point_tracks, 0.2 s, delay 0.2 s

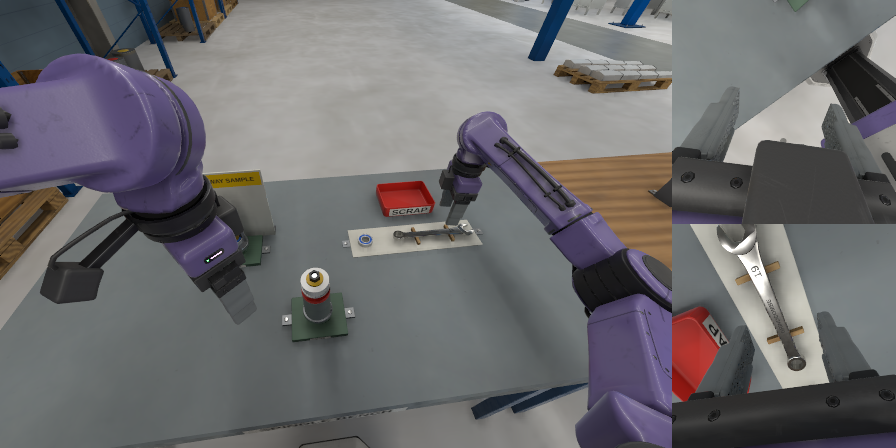R 289 -33 688, 0 71 71, -6 71 -70, 60. L -142 79 338, 0 69 72, 73 49 -47, 80. Base. Head -7 46. Camera 588, 0 -70 -72
0: (464.5, 170.4, 0.603)
1: (444.8, 199.9, 0.717)
2: (452.2, 221.1, 0.660)
10: (181.8, 218.6, 0.251)
11: (244.5, 311.8, 0.314)
12: (201.4, 263.8, 0.361)
base: (0.000, 0.000, 0.000)
head: (-0.120, 0.801)

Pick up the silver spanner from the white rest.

0: (454.6, 169.8, 0.631)
1: (434.7, 197.7, 0.745)
2: (445.8, 218.1, 0.690)
10: (182.1, 218.2, 0.251)
11: (244.1, 312.3, 0.313)
12: (201.5, 264.0, 0.361)
base: (0.000, 0.000, 0.001)
